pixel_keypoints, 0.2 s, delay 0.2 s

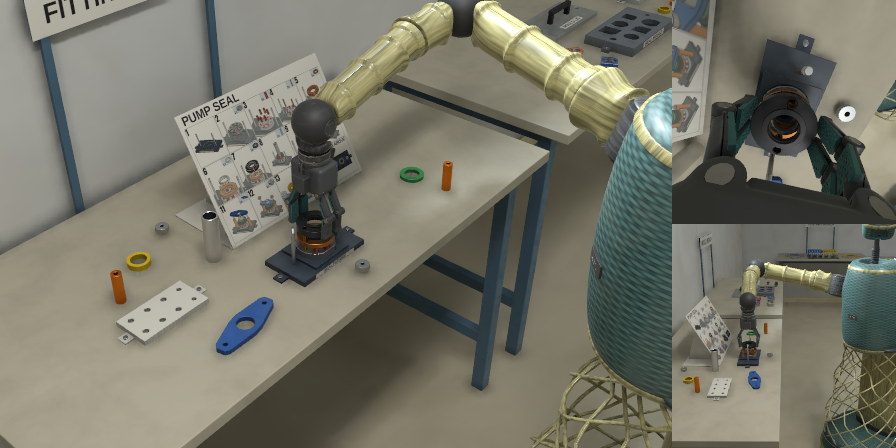R -43 -7 1765, -1 81 59, 77 38 -52, 77. Base. Camera 1112, 0 -81 -58

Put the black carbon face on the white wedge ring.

R478426503463487502494511505 B500500500
